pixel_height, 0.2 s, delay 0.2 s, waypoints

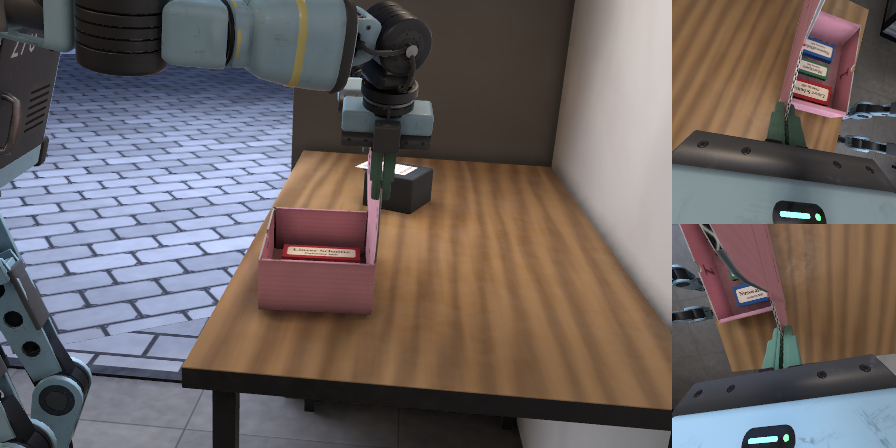R 73 280 989, 0 96 26, 100 1 -3, 2. L 74 297 1322, 3 79 -61, -100 0 -4, 2. Base. Camera 480, 2 32 95, 100 -5 0

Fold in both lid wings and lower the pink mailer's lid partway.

R376188201500514501501 L366146182500489500498 B501500500
